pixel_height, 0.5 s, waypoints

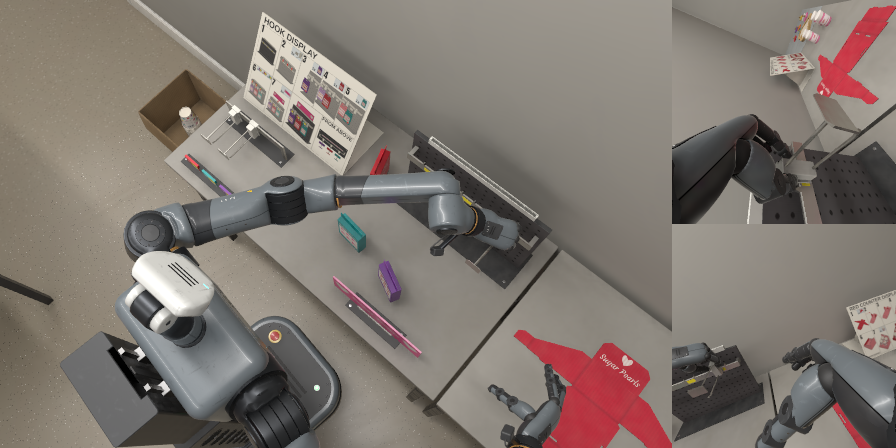R 317 1224 97, -22 63 75, 96 2 27, 96, tips 17 -13 122, 29 106 123, 6 107 125, -18 107 121. L 329 1292 438, 37 84 41, -86 13 50, 8, tips 16 -28 123, 25 -60 125, 6 -45 63, -14 -42 57. Base. Camera 1584, -5 94 34, 100 5 0

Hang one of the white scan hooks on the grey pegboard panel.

R521381360t500500500 L505230282500498499492t503487497i499513495m500500500r500500500 B500500500
